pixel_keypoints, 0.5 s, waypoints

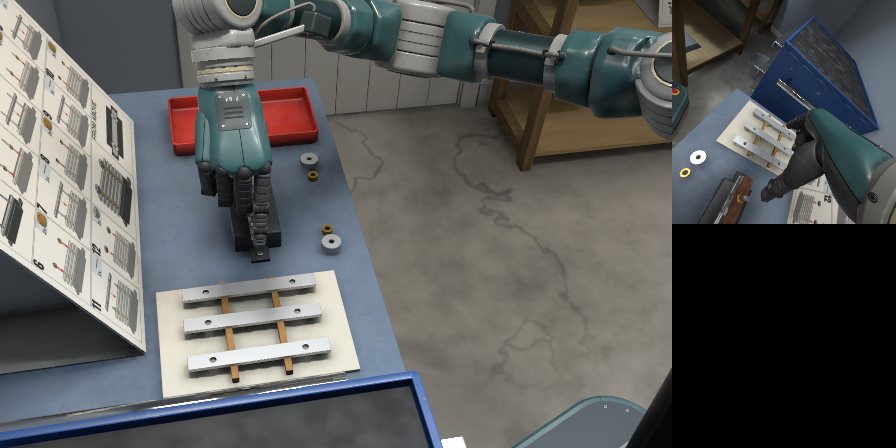R -94 -23 920, -4 70 71, 20 71 -68, 70, tips 15 -12 123, 16 104 124, 6 43 76, -10 40 66, -21 39 60. Camera 782, 5 -70 -72

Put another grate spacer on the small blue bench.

R412320516424413509408480521t500512501i499488501m500500499r500500500l500500499
